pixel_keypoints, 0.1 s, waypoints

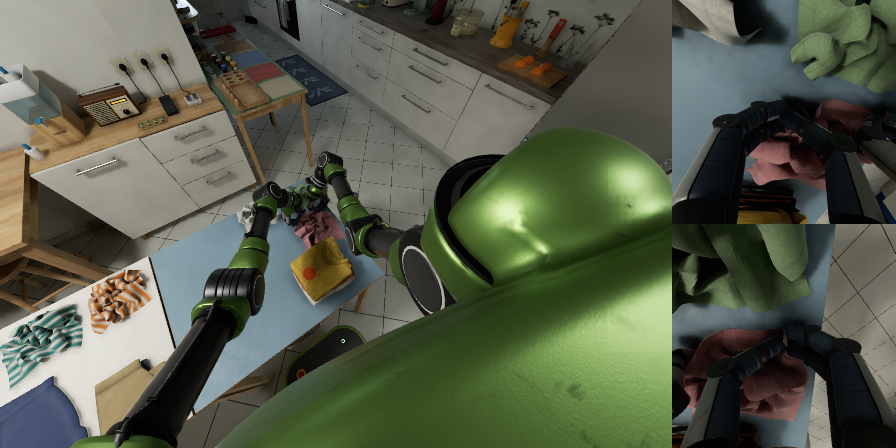R -77 -72 1004, 0 53 85, 78 -53 33, 0, tips 0 -8 141, 12 9 144, -12 9 144. L -169 -15 949, 0 53 85, 75 -57 35, 0, tips 0 6 143, 12 -6 145, -12 -6 145. Base. Camera 1649, 0 -53 -85

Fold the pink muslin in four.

R480449499480476500484473500t500502499i500497499m500496499 L454467496461489499456496494t500494497i500507497m500505498 B500500500
